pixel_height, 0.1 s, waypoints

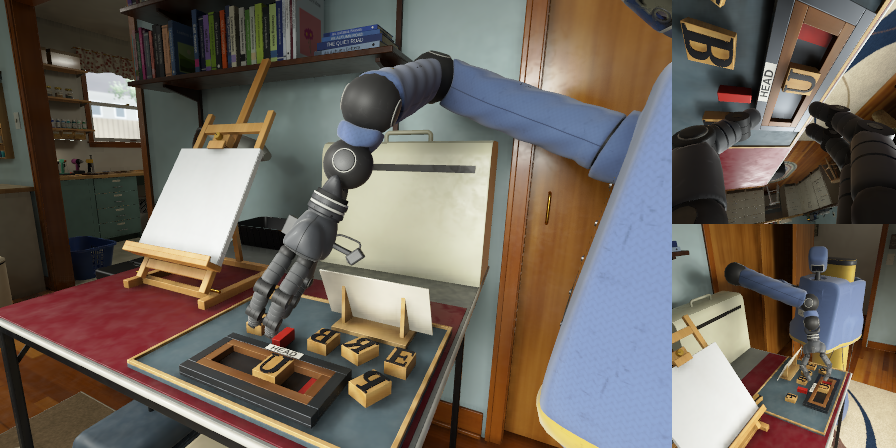R -95 255 543, -43 90 -8, -24 -19 -95, 58, tips 0 -41 177, 15 40 178, -15 40 178. Base. Camera 361, 0 20 98, 100 0 0

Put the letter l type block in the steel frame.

R280309105500500500501t500499500i500501500m500501500 B496511500
